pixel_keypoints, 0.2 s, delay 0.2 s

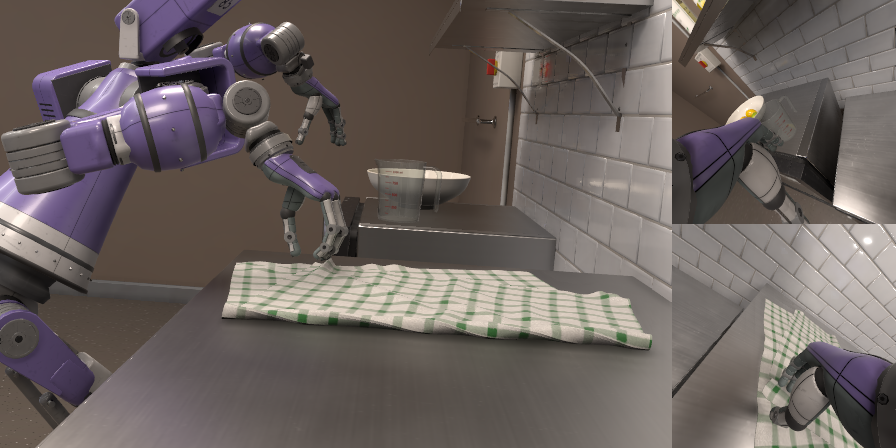R -37 36 1119, -5 99 9, 95 8 -30, 31, tips 15 25 124, 21 70 125, 4 70 125, -13 68 122. L -32 -183 1682, -6 99 15, -75 6 -66, 96, tips 15 12 123, 21 -106 124, 4 -106 125, -13 -107 122. Camera 1144, 6 -99 -15

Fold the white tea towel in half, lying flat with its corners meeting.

R500404491475523496514530501t500495500i500504500m500504500r500506500 L487290500
